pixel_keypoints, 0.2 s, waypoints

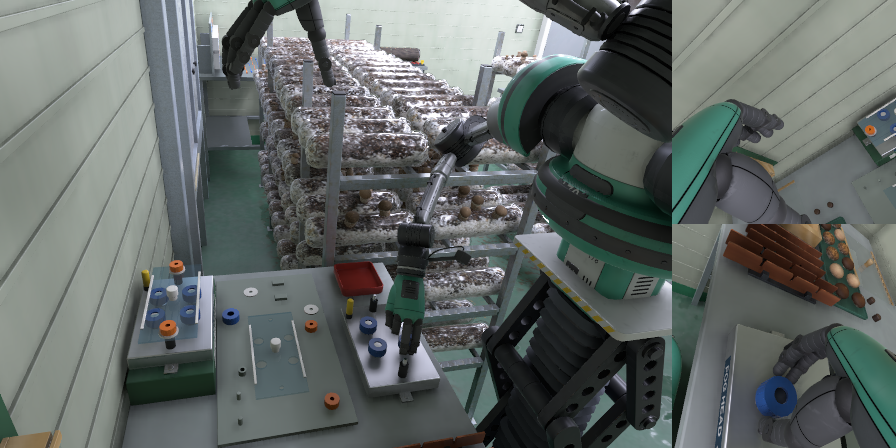R 151 244 947, -7 88 48, -18 46 -87, 40, tips 16 18 125, 24 73 125, 6 73 126, -10 43 56, -22 41 51. L -66 -183 558, -6 87 48, 97 -5 22, 96, tips 15 12 123, 21 -106 124, 4 -106 125, -13 -107 122, -28 -104 102. Base. Camera 720, 6 -87 -48

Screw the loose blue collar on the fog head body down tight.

R579603501564655503577687499t500500500i500500500m500501500r500497505l500498505 L448126501 B500500500
